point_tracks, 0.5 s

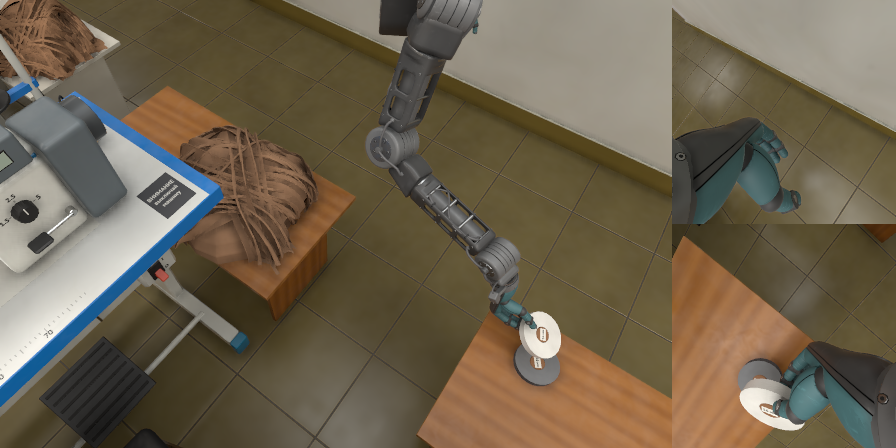R 459 243 1120, 76 64 6, -33 31 89, 11, tips 15 33 124, 20 58 125, 4 59 125, -13 59 121. L 473 -691 1668, 32 85 42, 45 25 -86, 50, tips 15 -14 124, 21 -79 126, 4 -79 125, -12 -79 122. Base. Camera 1611, 0 -54 -84
0: (489.0, 292.6, 1.112)
1: (530.6, 323.5, 1.106)
2: (521.7, 325.0, 1.134)
3: (0.015, 0.033, 0.124)
4: (0.020, 0.058, 0.125)
5: (0.004, 0.059, 0.125)
6: (-0.013, 0.059, 0.121)
10: (460.2, -5.4, 1.618)
11: (474.0, 28.9, 1.638)
12: (460.4, 30.9, 1.698)
13: (0.015, -0.014, 0.124)
14: (0.021, -0.079, 0.126)
15: (0.004, -0.079, 0.125)
16: (-0.012, -0.079, 0.122)
base: (0.000, 0.000, 0.000)

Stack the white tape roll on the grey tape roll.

0: (491.0, 317.1, 1.131)
1: (530.0, 347.8, 1.130)
2: (524.2, 348.4, 1.148)
3: (0.016, 0.051, 0.118)
4: (0.020, 0.045, 0.120)
5: (0.005, 0.054, 0.123)
6: (-0.013, 0.058, 0.121)
10: (460.4, -5.6, 1.618)
11: (474.1, 28.8, 1.638)
12: (460.5, 30.8, 1.698)
13: (0.015, -0.013, 0.124)
14: (0.021, -0.080, 0.125)
16: (-0.012, -0.080, 0.122)
